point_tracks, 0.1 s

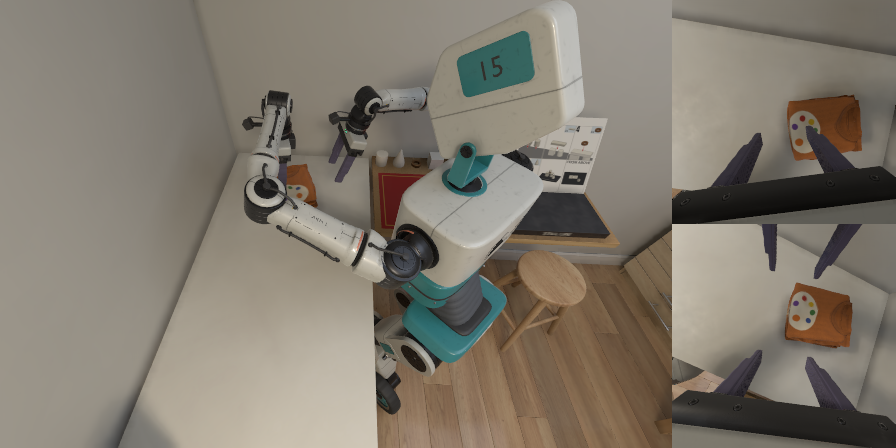R 0 -184 1035, -35 60 72, -23 -80 56, 80. L -181 -151 1003, -12 63 77, -25 -77 59, 80. Base. Camera 1675, 1 -64 -77
0: (348.3, 139.8, 0.949)
1: (338.5, 178.8, 1.007)
2: (331.5, 158.2, 1.063)
10: (278.7, 146.4, 0.911)
11: (277.4, 166.6, 1.032)
12: (281.7, 187.4, 0.973)
base: (0.000, 0.000, 0.000)

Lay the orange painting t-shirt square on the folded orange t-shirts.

done
